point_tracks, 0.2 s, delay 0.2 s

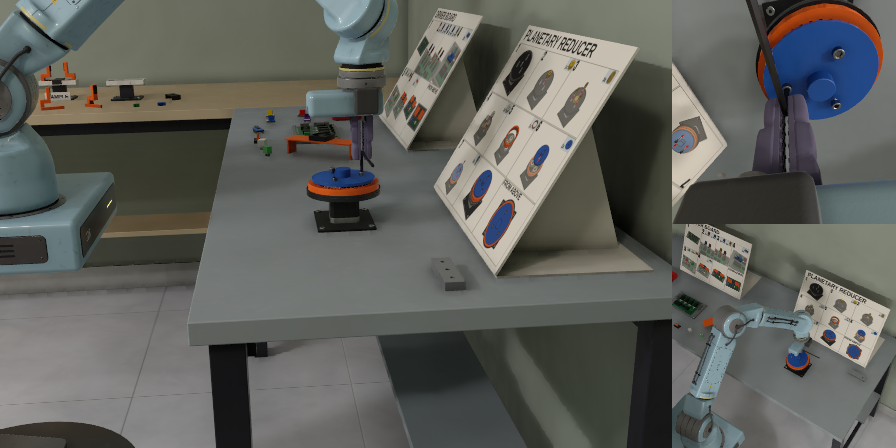R 39 -106 1172, 2 96 29, -99 6 -12, 3. Camera 349, -2 -96 -29
0: (360.7, 65.0, 1.137)
1: (370.0, 149.0, 1.173)
2: (353.9, 149.9, 1.171)

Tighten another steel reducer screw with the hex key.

0: (359.0, 65.8, 1.136)
1: (365.7, 151.2, 1.164)
2: (355.6, 149.5, 1.178)
